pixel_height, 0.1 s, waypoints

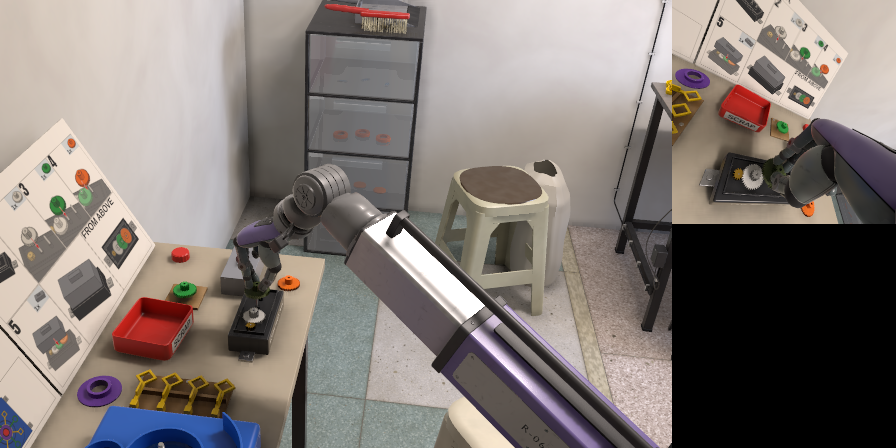R -107 727 1001, 0 100 0, -85 0 53, 7, tips 15 37 121, 24 59 122, 6 59 123, -8 29 71, -17 31 63. Base. Camera 827, 2 52 85, 100 -3 0

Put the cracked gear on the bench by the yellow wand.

R258316091500500500493t500502499i500501500m500497499r500500499l501501501 B500500500
